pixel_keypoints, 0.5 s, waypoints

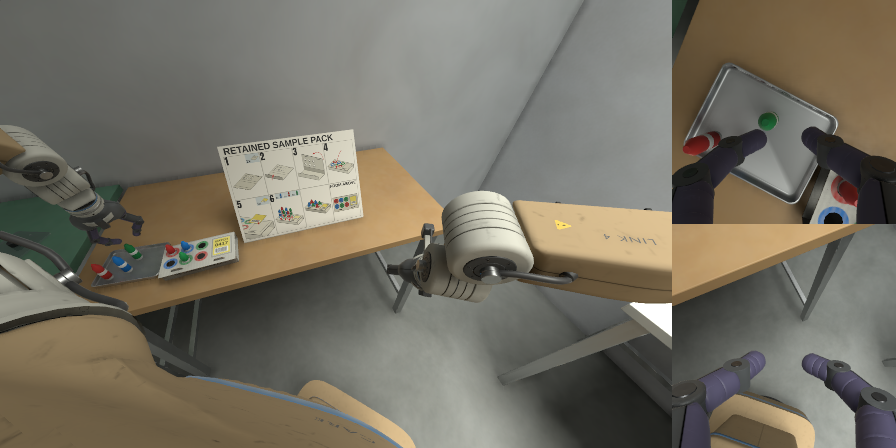R 172 112 513, 10 22 97, 99 12 -13, 28, tips 0 -23 146, 0 22 146. L -583 34 622, -22 49 84, 74 -48 47, 27, tips 0 22 146, 0 -21 147. Base. Camera 570, 0 -70 -71

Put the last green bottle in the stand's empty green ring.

R589571500561569501586574499t500500500i500500500 L250484492291511494272523496i500500500 B500500500
